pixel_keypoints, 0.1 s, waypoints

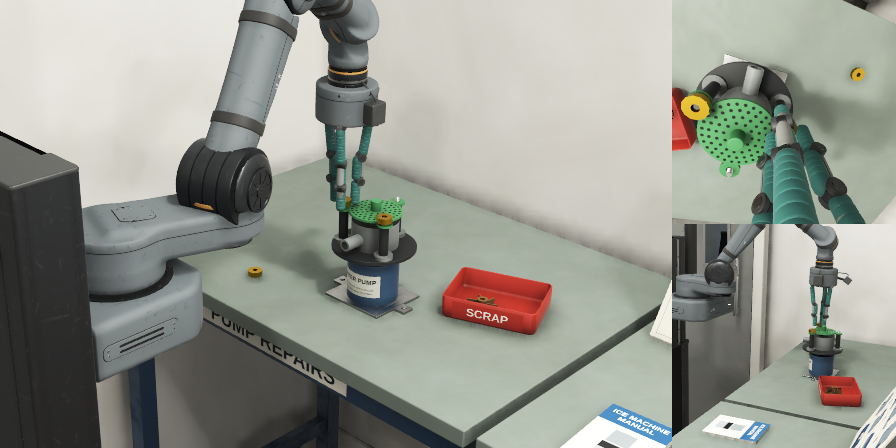R 13 -45 1859, -3 91 42, -96 9 -26, 23. Base. Camera 912, 2 -91 -42

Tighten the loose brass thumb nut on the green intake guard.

R510355500517459495497455505 B500499500
